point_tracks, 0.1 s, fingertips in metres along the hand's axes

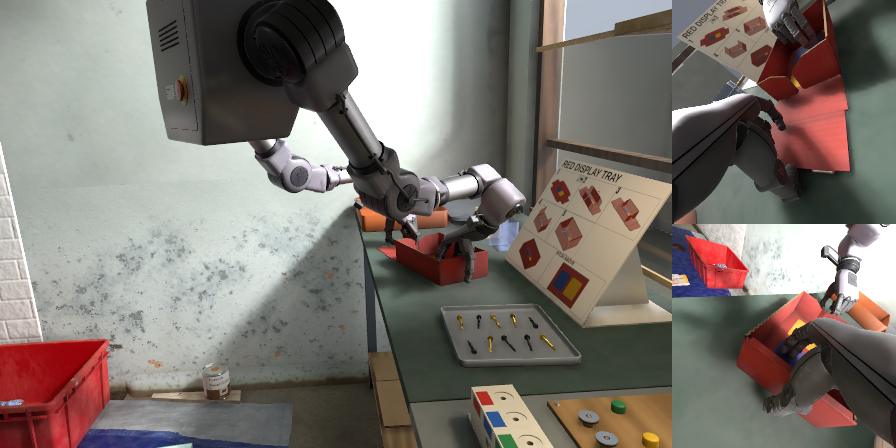R 289 118 1232, -8 98 19, -53 -20 82, 69, tips 15 4 124, 24 89 125, 5 88 124, -11 40 66, -27 38 59. L 206 65 1512, 19 95 25, -78 -1 63, 34, tips 15 -13 111, 24 -79 112, 5 -44 75, -11 -40 66, -27 -38 60. Base. Camera 450, -5 -97 -25
0: (459.2, 223.3, 1.209)
1: (466.8, 276.6, 1.195)
2: (440.4, 266.5, 1.268)
3 thumb: (0.015, 0.004, 0.124)
4 index: (0.024, 0.089, 0.125)
5 middle: (0.005, 0.088, 0.124)
6 ring: (-0.011, 0.040, 0.066)
7 little: (-0.027, 0.038, 0.059)
10: (397.4, 206.2, 1.483)
11: (396.0, 244.2, 1.529)
12: (411.4, 244.9, 1.495)
13 thumb: (0.015, -0.013, 0.111)
14 index: (0.024, -0.079, 0.112)
15 middle: (0.005, -0.044, 0.075)
16 ring: (-0.011, -0.040, 0.066)
17 little: (-0.027, -0.038, 0.060)
base: (0.000, 0.000, 0.000)

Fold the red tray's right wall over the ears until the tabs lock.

0: (457.3, 229.5, 1.215)
1: (466.9, 282.9, 1.191)
2: (438.6, 273.1, 1.273)
5 middle: (0.005, 0.102, 0.128)
6 ring: (-0.011, 0.040, 0.065)
10: (397.2, 204.2, 1.478)
11: (395.9, 242.5, 1.524)
12: (411.2, 243.1, 1.490)
13 thumb: (0.016, -0.013, 0.111)
14 index: (0.024, -0.079, 0.113)
17 little: (-0.027, -0.037, 0.060)
